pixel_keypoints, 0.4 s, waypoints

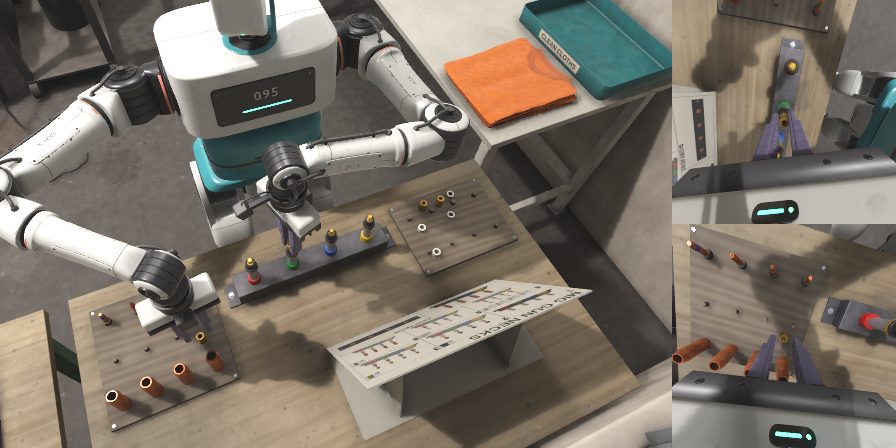R -277 211 950, -3 52 86, 87 -41 28, 32. L -91 40 981, -4 51 86, -65 -66 37, 17. Base. Camera 991, 3 -52 -85

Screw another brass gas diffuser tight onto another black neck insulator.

R347626505 L452481500452522497459532503 B500500500
